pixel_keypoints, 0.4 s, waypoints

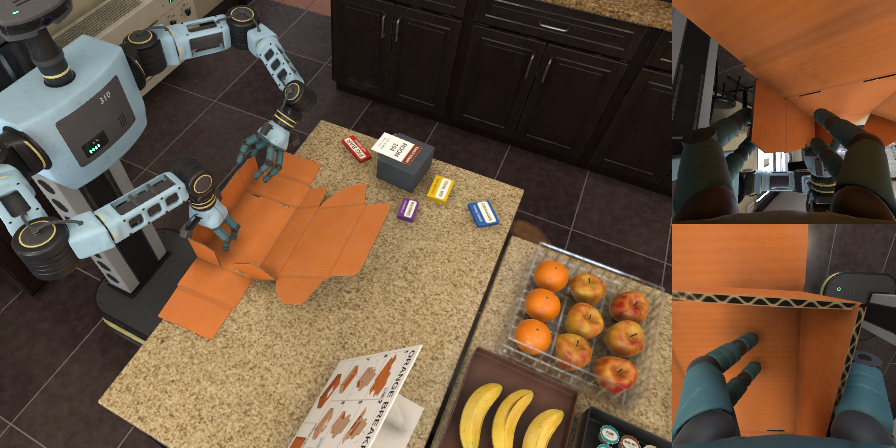R -294 32 1226, 4 61 80, -91 -31 27, 52, tips 18 -34 131, 19 34 131, -19 34 131, -19 -35 131. L -216 -147 1306, -56 81 18, 65 57 -51, 61, tips 19 39 131, 19 -39 131, -19 -39 131, -19 39 131. Base. Camera 1883, -1 -60 -80

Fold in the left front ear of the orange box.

R371477505396529505369514505t500494500i500499500m500499500r500502501 L459381476441450478425428476t500500500i500500499m500500500r500500500 B500500500
